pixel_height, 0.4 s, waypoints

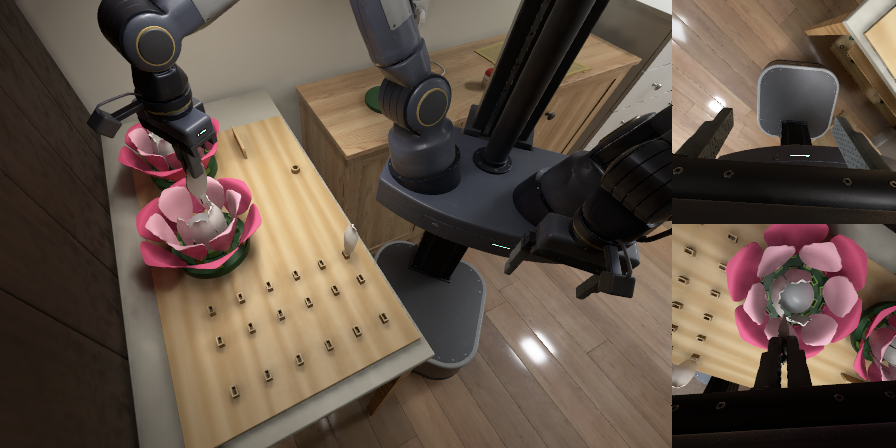R -237 407 416, -7 100 3, -84 -7 54, 5. L 345 481 250, 0 100 0, -92 0 38, 100. Base. Camera 684, 1 80 59, 100 -2 0

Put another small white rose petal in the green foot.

R178173216503556501501 L545277203500500500500 B500500500
